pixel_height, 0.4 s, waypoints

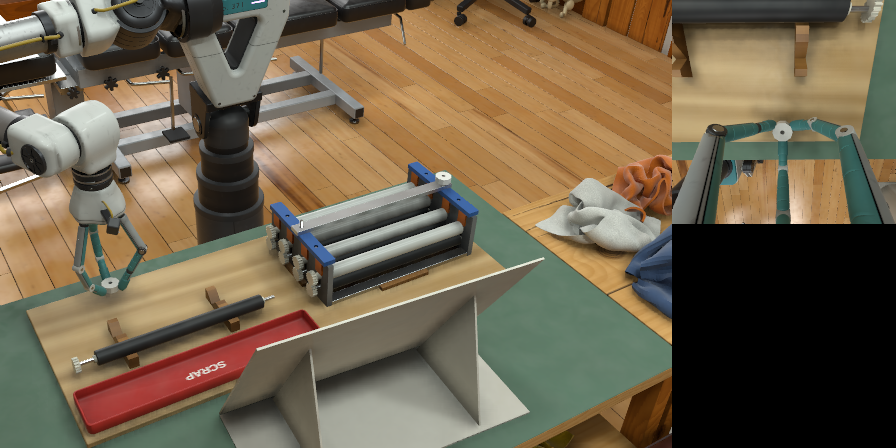R -343 923 1102, 0 100 0, -100 0 -1, 23, tips 0 -19 199, 15 8 198, -16 7 199. Base. Camera 958, 2 58 81, 100 -4 0

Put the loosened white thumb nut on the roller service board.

R109289022500500500485t500518494i489487495m510490496 B500500500
